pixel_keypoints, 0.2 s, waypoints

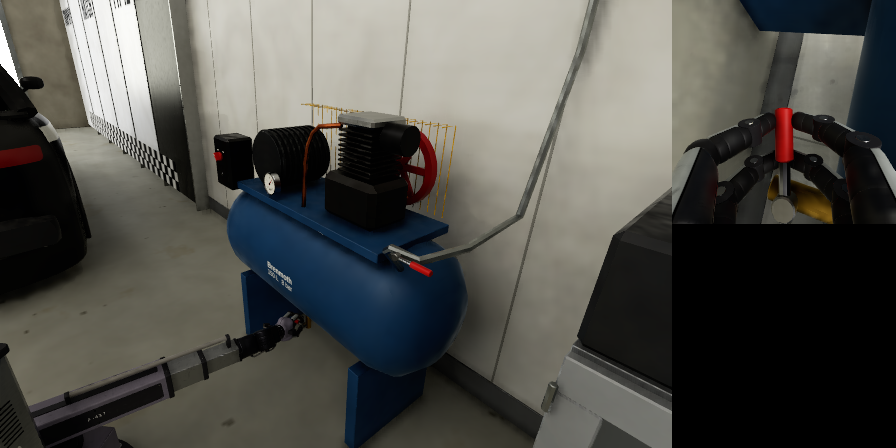R -163 420 1585, 42 -2 91, 6 -100 -5, 11, tips 19 -13 145, 18 14 146, -18 6 144, -18 -7 143. Camera 1280, 2 -92 -40

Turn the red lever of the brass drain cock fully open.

R445656502462650500462644501t500507498i500488496m500496499r500503499
